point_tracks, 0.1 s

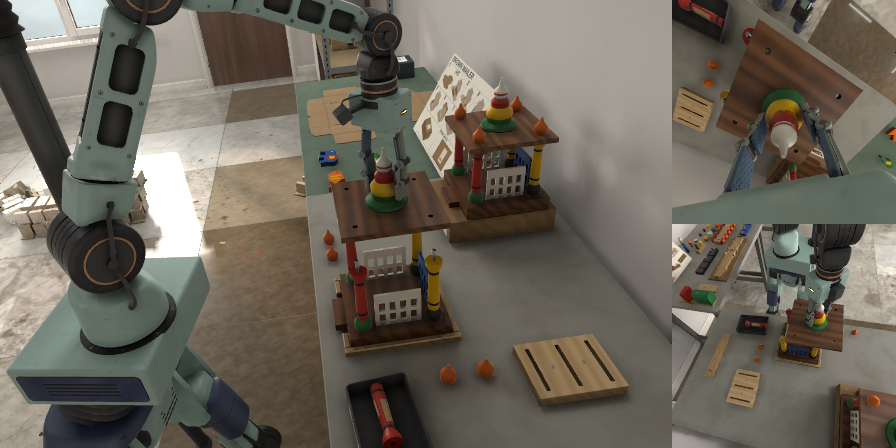R 94 -77 977, 11 82 56, -77 -28 57, 56. Base. Camera 765, -10 -83 -55
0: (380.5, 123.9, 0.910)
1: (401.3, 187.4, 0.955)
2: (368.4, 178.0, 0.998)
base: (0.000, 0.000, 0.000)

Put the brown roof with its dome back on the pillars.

0: (380.5, 134.9, 0.878)
1: (399.7, 199.6, 0.926)
2: (369.9, 190.7, 0.963)
